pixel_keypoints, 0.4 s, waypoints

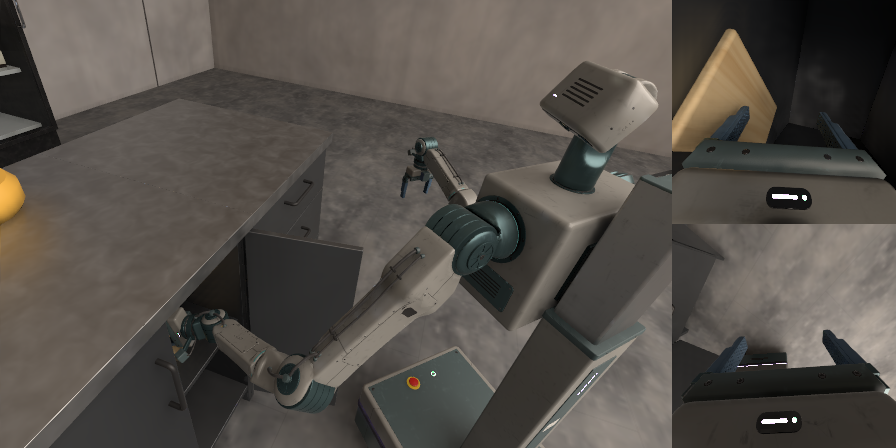R 331 -133 1544, -10 81 58, 89 -19 41, 110. L -520 291 1020, -97 9 21, -20 -82 -54, 98. Camera 951, 10 -81 -58

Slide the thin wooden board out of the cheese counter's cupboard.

R583413500564455500589448500 L380667488331646487350690491
